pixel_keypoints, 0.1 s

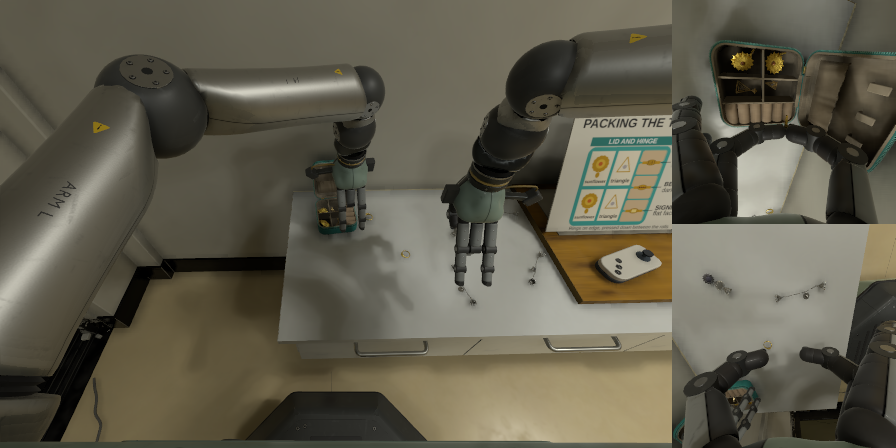R 234 25 560, 0 64 77, 0 77 -64, 32, tips 0 -26 129, 23 101 131, 0 24 131, -23 100 131. L 26 -74 729, -3 43 90, -14 -89 42, 0, tips 0 11 129, 23 -92 137, 0 -6 131, -23 -92 137. Base. Head 0 50. Camera 579, 0 -64 -77

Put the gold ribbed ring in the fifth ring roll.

R642451501615500504622536497t500500500i500502498m500500500r500503497 L513414506t500499499i500499500m500503498r500499500 B500500500 E499500
